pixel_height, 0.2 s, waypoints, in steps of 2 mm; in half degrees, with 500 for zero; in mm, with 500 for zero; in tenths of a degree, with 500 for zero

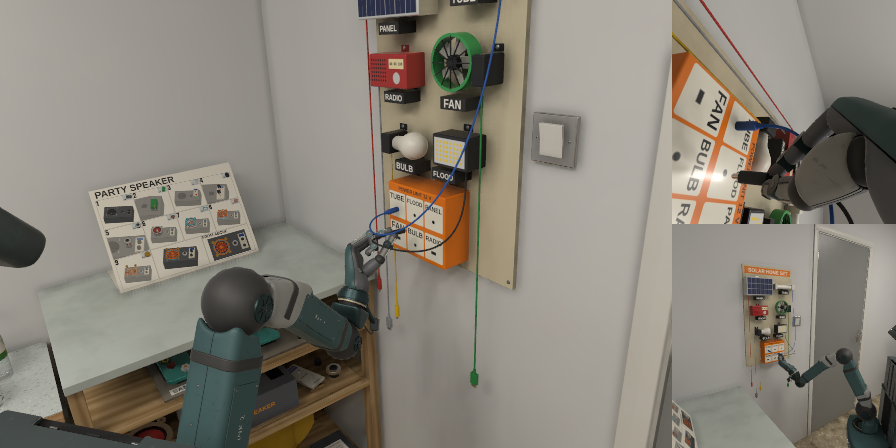R 80 424 1017, 81 -55 22, -52 -49 70, 0, tips 15 39 125, 16 56 126, 7 45 63. Base. Camera 1454, -3 36 93, 100 7 0

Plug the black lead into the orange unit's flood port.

R391225524502501498500t502513496i502488496m500500500 B500500500
